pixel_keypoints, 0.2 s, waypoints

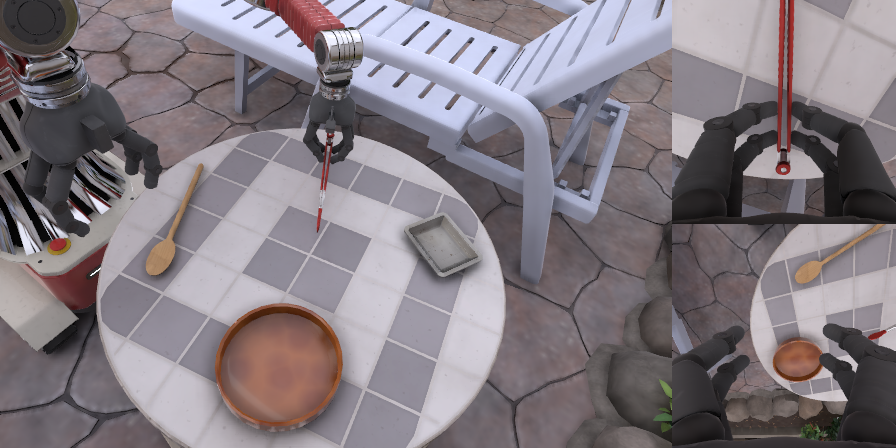R -280 -36 548, -9 62 78, 59 -60 55, 81, tips 18 -49 147, 18 49 146, -18 49 146, -18 -49 146. L -17 -156 988, -9 68 72, -99 -12 -1, 8, tips 18 12 144, 18 -12 144, -18 -12 145, -18 13 145. Camera 1092, 8 -62 -78

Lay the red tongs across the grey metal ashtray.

R235336500232494498307421502t500500500i500500500m500500500r500500500 L497315490487387491496388491t500480489i500528484m500535478r500464477
